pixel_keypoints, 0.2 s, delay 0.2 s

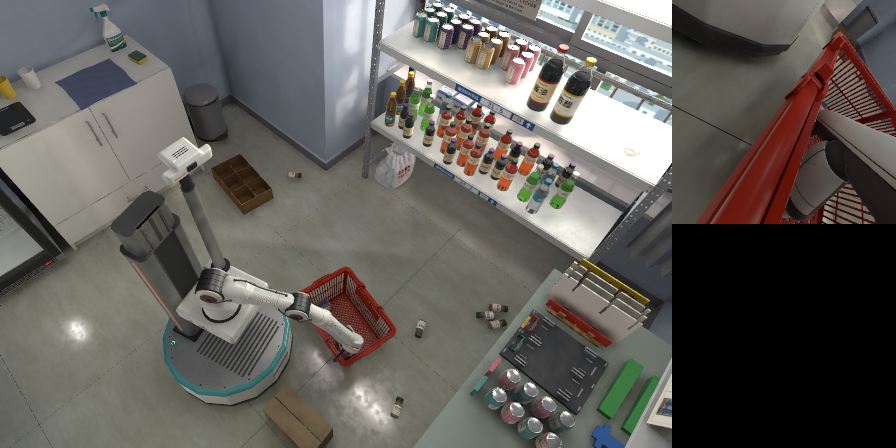R 50 665 2313, 24 63 74, -55 -54 64, 84, tips 21 14 177, 34 119 178, 9 119 178, -14 57 94, -30 55 85. Base. Camera 2333, 1 -59 -81

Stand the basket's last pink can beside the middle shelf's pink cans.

R503672508514695510504677505t500503500i500498500m500497500r500500500l500500500 B500500500
